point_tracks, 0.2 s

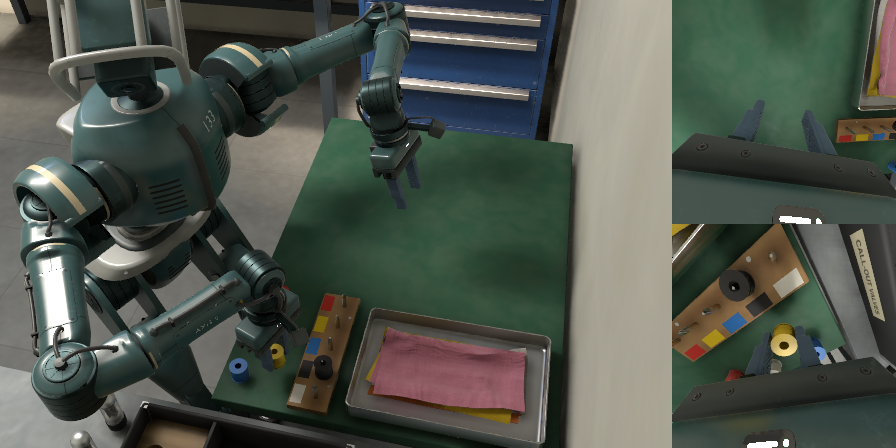R -104 225 1237, 5 71 70, -58 59 -56, 31. L 136 -60 1362, 28 77 58, -48 63 -61, 54. Base. Camera 1076, -6 -71 -70
0: (265.9, 310.7, 1.153)
1: (283.6, 344.4, 1.251)
2: (264.9, 365.1, 1.223)
10: (391.8, 138.1, 1.293)
11: (398.6, 203.4, 1.340)
12: (415.0, 179.6, 1.385)
base: (0.000, 0.000, 0.000)

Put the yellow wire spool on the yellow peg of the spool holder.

0: (267.9, 301.1, 1.143)
1: (285.5, 337.0, 1.240)
2: (267.0, 355.3, 1.215)
10: (391.9, 138.1, 1.293)
11: (398.6, 203.3, 1.340)
12: (415.0, 179.6, 1.385)
